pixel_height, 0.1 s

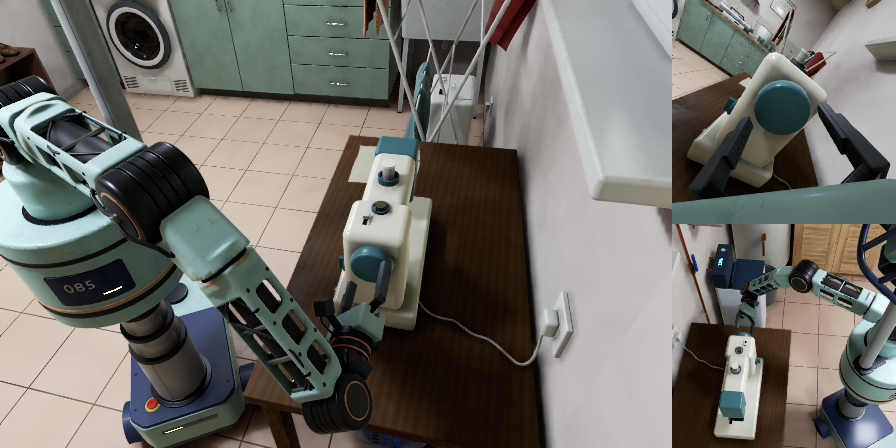R 23 609 509, 23 0 97, 65 -75 -15, 80. Camera 829, -4 68 73, 100 5 0

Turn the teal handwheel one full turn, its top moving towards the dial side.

R367279214500501500500
